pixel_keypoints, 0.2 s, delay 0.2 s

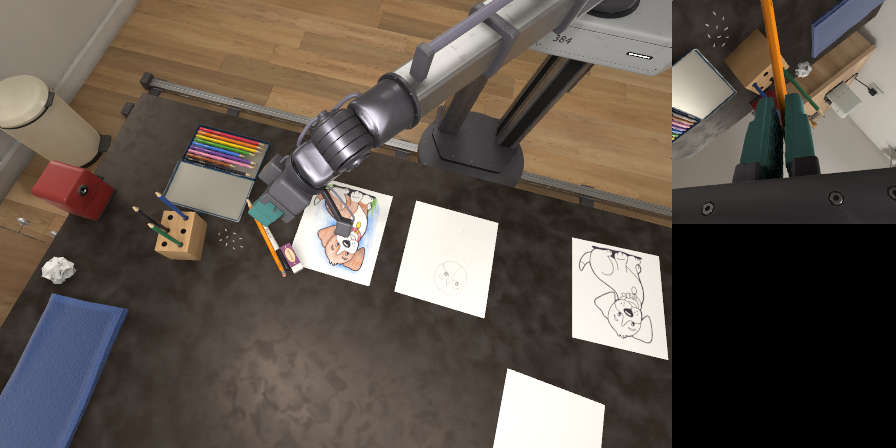R -118 -20 549, -69 50 53, -16 60 -78, 7. Camera 710, 1 -34 -94

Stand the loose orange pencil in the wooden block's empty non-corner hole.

R428384509377444473379460491
